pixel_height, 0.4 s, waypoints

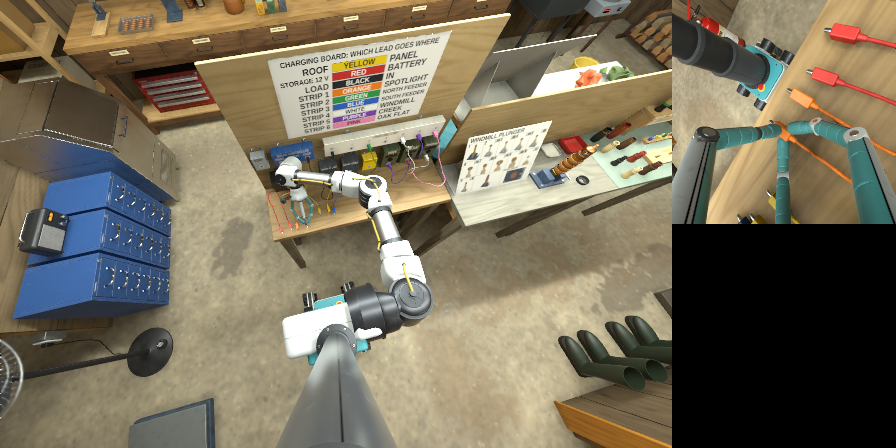R -152 1032 429, 13 87 -48, -23 50 83, 9, tips 0 -10 197, 11 5 198, -10 5 199. Base. Camera 1048, 0 93 37, 100 0 0

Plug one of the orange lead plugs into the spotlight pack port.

R305222015498492499491t500504499i490497496m511497496 B500500500
